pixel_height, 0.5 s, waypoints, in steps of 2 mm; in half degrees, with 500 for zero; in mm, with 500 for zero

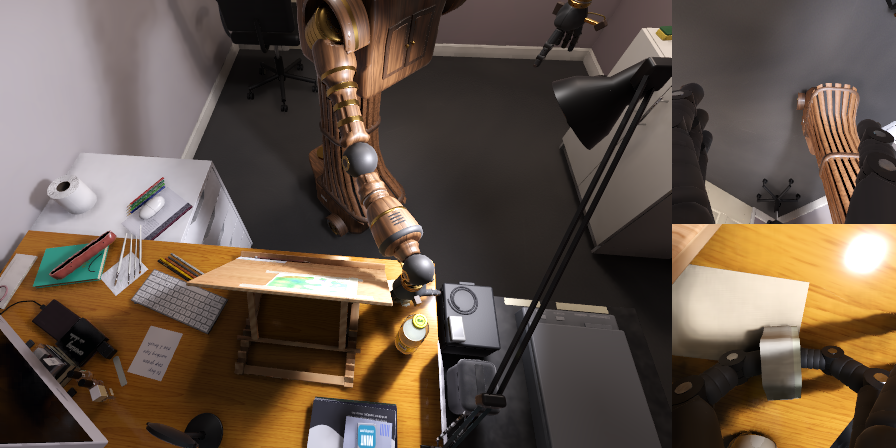R 174 1010 355, -2 100 6, 96 0 29, 14, tips 0 -17 128, 23 101 131, 0 14 130, -23 103 129. L 667 667 1035, 0 100 0, -78 0 -63, 126, tips 0 76 145, 23 -74 147, 0 -74 147, -23 -74 147. Camera 1752, -3 85 52, 100 3 0

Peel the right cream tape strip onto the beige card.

R410296370500500500506t500498502i500502498m500503503r500500500 L551052542
